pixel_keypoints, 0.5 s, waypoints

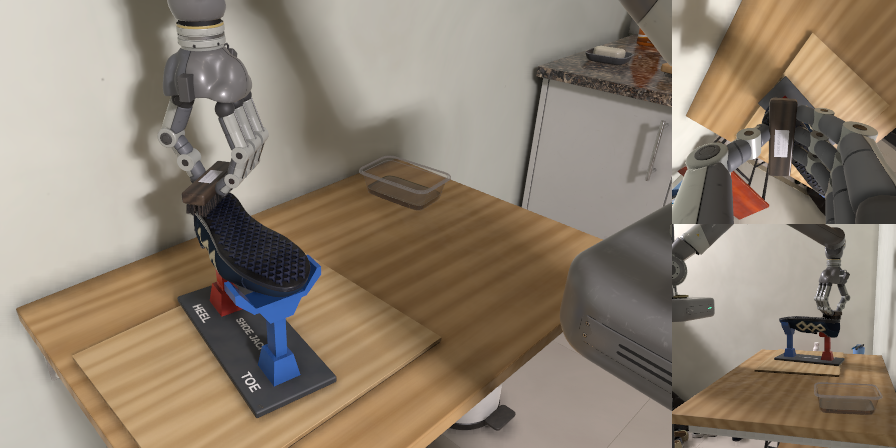R -171 -76 847, 0 87 49, 97 12 -21, 28, tips 0 -29 175, 30 22 178, 0 22 178, -30 22 177. Base. Camera 588, -1 -87 -49

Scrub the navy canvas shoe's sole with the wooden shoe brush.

R375303484373427483395430486t500523492i500486495m500487495r500488497 B500500500
